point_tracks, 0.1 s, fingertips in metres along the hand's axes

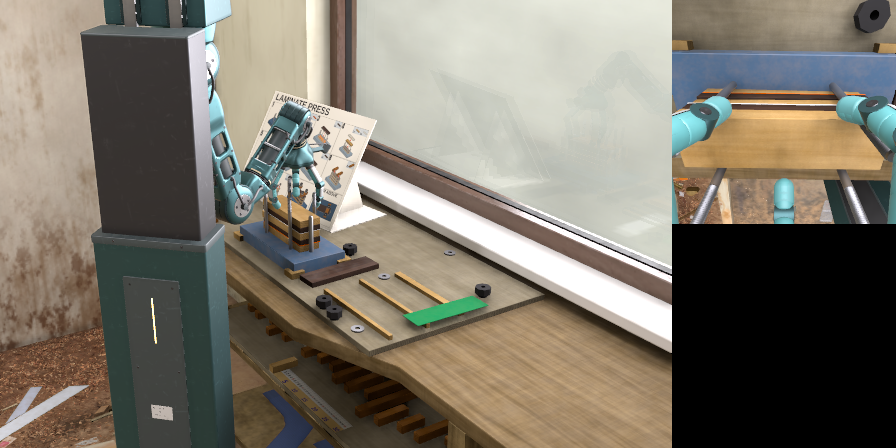R -100 -63 2249, 0 93 37, 5 37 -93, 91, tips 0 -54 152, 47 27 153, -47 27 152. Base. Camera 926, 0 -93 -37
0: (294.3, 152.6, 2.204)
1: (295.1, 190.6, 2.300)
2: (295.3, 205.9, 2.197)
3 thumb: (0.000, -0.054, 0.152)
4 index: (0.047, 0.027, 0.153)
5 middle: (-0.047, 0.027, 0.152)
base: (0.000, 0.000, 0.000)

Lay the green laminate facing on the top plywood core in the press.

0: (294.0, 137.7, 2.190)
1: (294.9, 176.6, 2.286)
2: (295.1, 191.3, 2.183)
